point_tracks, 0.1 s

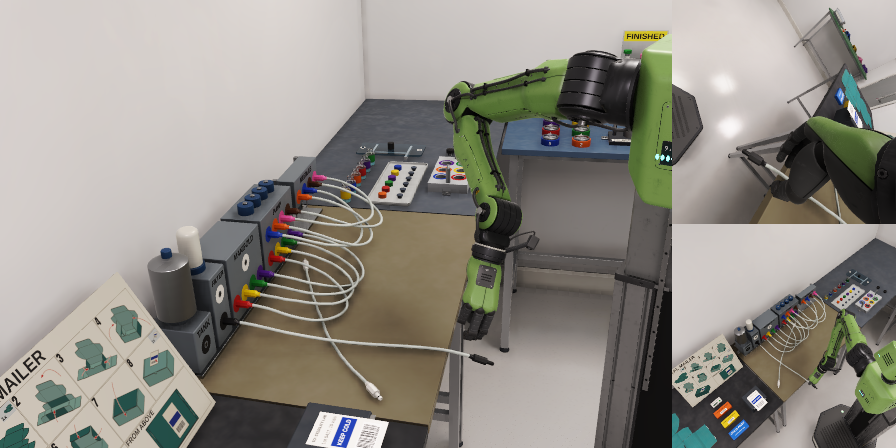R 265 199 1414, -21 74 64, -16 62 -77, 26, tips 15 26 124, 24 67 125, 6 67 125, -10 40 66. Base. Camera 1720, -6 -90 -43
0: (492.1, 282.5, 1.337)
1: (470.9, 316.2, 1.432)
2: (470.6, 333.4, 1.397)
3: (0.015, 0.026, 0.124)
4: (0.024, 0.067, 0.125)
5: (0.006, 0.067, 0.125)
6: (-0.010, 0.040, 0.066)
base: (0.000, 0.000, 0.000)

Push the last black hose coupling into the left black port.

0: (492.0, 282.7, 1.337)
1: (470.9, 316.3, 1.432)
2: (470.5, 333.6, 1.396)
4: (0.024, 0.068, 0.125)
5: (0.006, 0.068, 0.125)
base: (-0.016, 0.000, 0.047)
